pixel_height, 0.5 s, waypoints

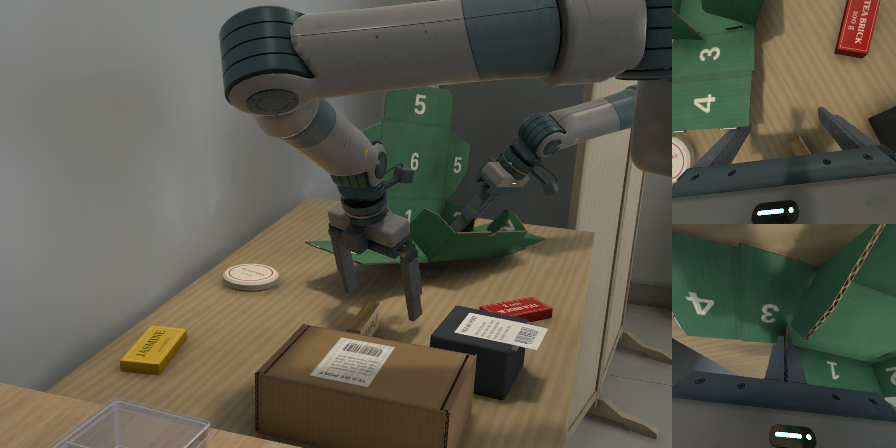R 270 543 1682, -54 82 19, -59 -20 -78, 2. L 90 539 1289, 19 94 29, 74 5 -67, 125. Base. Camera 573, 1 31 95, 100 -3 0

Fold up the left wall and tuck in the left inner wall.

R457229027509501496498 L415276044501493501501 B500500500
